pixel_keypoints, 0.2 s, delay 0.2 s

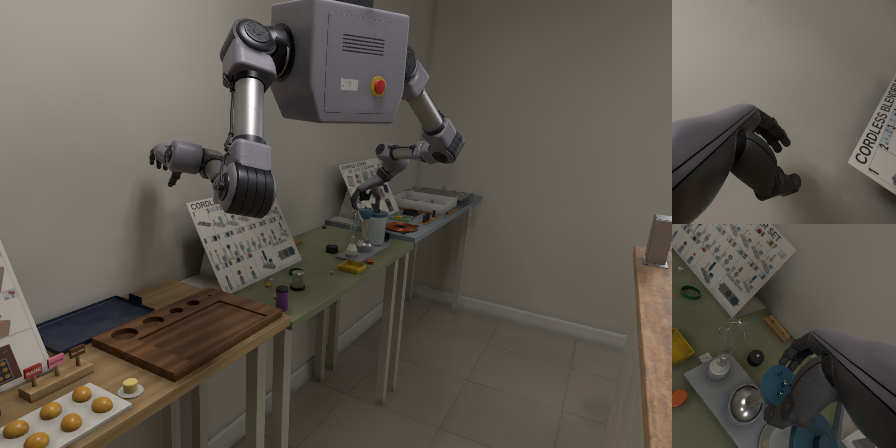R 116 -58 1940, -4 96 26, -98 -9 19, 59, tips 15 10 124, 24 83 125, 5 85 125, -11 40 66, -27 38 59. L -459 -136 1385, -44 56 70, 24 83 -51, 40, tips 15 -19 124, 23 -74 125, 5 -75 125, -13 -75 122, -34 -75 109. Base. Camera 1393, 6 -97 -26

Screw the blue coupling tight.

R530430499537476505520475492t500501501i500492500m500495500r500500500l500500500 L344382500335436501334415498t500500500i500500500m500501500r500500500l500500500 B500500500
